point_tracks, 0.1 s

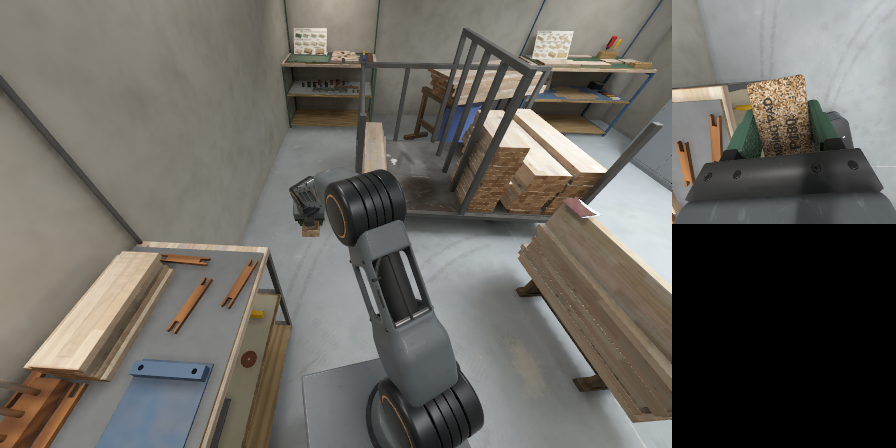R -85 -15 858, -2 37 93, 100 -2 3, 55. Base. Head -12 46. Camera 817, 0 -70 -72
0: (307.2, 202.9, 0.747)
1: (299.1, 218.8, 0.857)
2: (321.2, 218.4, 0.859)
base: (0.000, 0.000, 0.000)
head: (-0.203, 0.798)

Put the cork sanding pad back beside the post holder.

0: (307.2, 202.9, 0.746)
1: (300.6, 218.7, 0.856)
2: (319.7, 218.4, 0.858)
base: (-0.055, -0.003, 0.122)
head: (-0.204, 0.797)
